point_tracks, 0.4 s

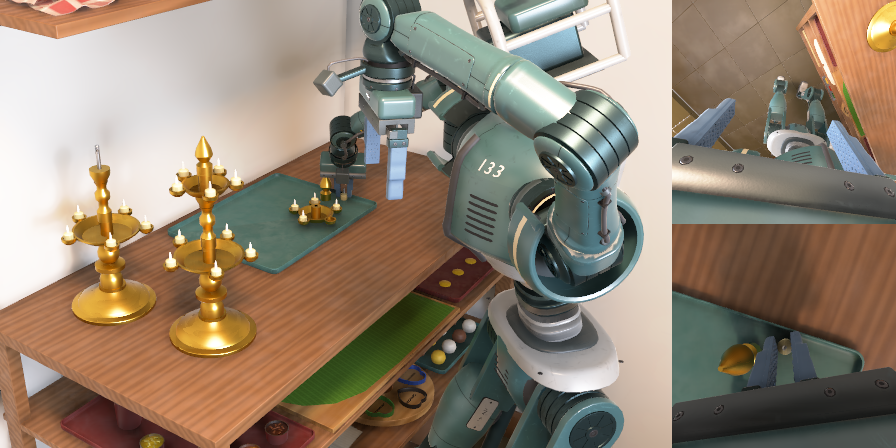R 20 -82 2159, 2 63 78, 100 4 -6, 17. L 63 -70 1153, -2 89 45, -20 -44 87, 110. Base. Camera 921, 2 -89 -45
0: (342.4, 157.4, 2.065)
1: (335.5, 189.9, 2.160)
2: (350.3, 190.5, 2.158)
10: (385.9, 83.7, 1.099)
11: (370.2, 152.4, 1.210)
12: (394.6, 190.4, 1.096)
base: (0.000, 0.000, 0.000)

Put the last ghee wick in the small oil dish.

0: (342.3, 149.2, 2.055)
1: (335.8, 182.3, 2.150)
2: (349.8, 182.8, 2.148)
10: (385.9, 83.8, 1.099)
11: (370.2, 152.5, 1.210)
12: (394.6, 190.5, 1.096)
